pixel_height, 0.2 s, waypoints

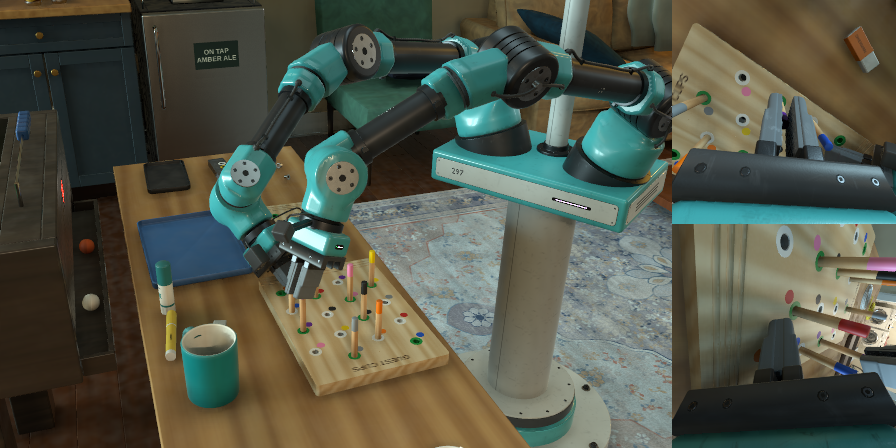R -67 674 1093, 60 64 -48, 50 -77 -40, 0. L -53 607 968, -29 91 -30, -72 0 70, 9. Camera 709, 0 45 89, 100 0 0

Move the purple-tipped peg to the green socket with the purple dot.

R296285030500500501501 L300292095500500500492
